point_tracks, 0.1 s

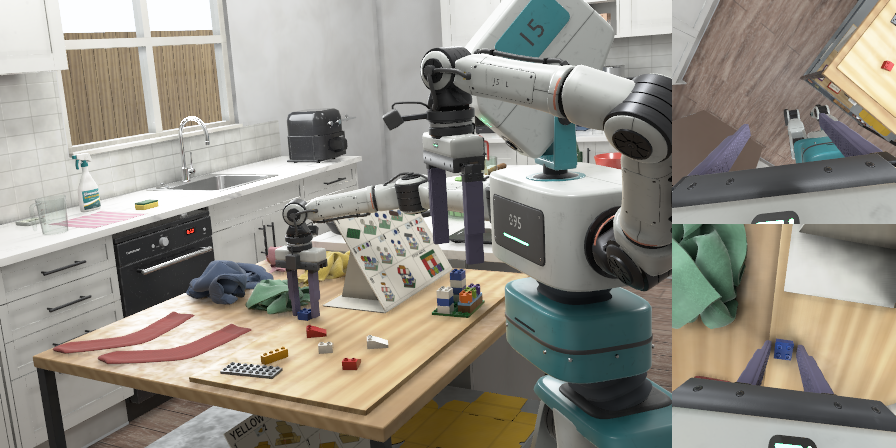R -77 224 2044, 8 98 20, 84 4 -53, 47. L 180 31 1191, 8 98 20, -22 -18 96, 128. Base. Camera 657, -8 -98 -20
0: (300.6, 265.2, 2.021)
1: (294.2, 309.3, 2.062)
2: (315.9, 311.8, 2.026)
10: (451.8, 164.2, 1.167)
11: (439.0, 234.3, 1.262)
12: (475.0, 254.8, 1.120)
base: (0.000, 0.000, 0.000)

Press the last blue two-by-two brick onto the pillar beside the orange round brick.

0: (300.6, 265.0, 2.020)
1: (298.6, 309.6, 2.055)
2: (311.3, 311.1, 2.034)
